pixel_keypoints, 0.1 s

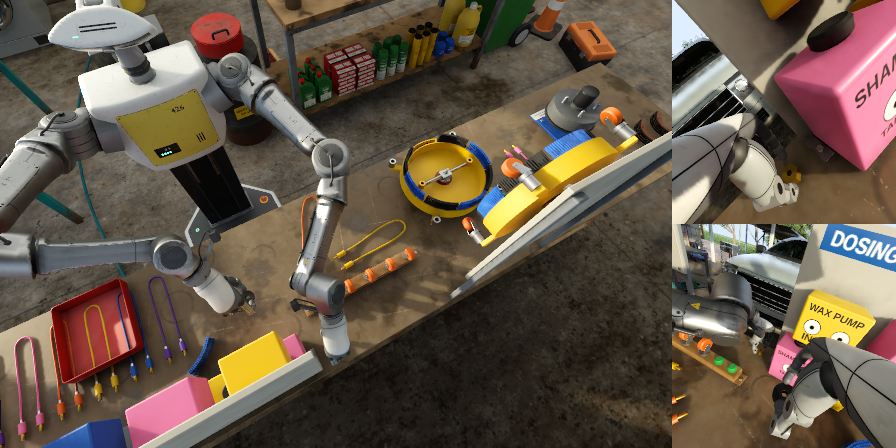R -228 188 856, 25 26 93, 56 74 -36, 15, tips 16 29 123, 18 72 124, 7 48 68, -11 47 60. L -11 350 939, 0 44 90, -26 -87 43, 22, tips 14 -23 134, 17 -77 135, 7 -47 80, -11 -43 71. Base. Camera 1024, 0 -44 -90

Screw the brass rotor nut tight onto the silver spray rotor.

R386601500410602497414611503t501506499i501493498m500500500r500500500 L495674504493668506497696502t500500500i500500500m500500500r500500500 B500500500
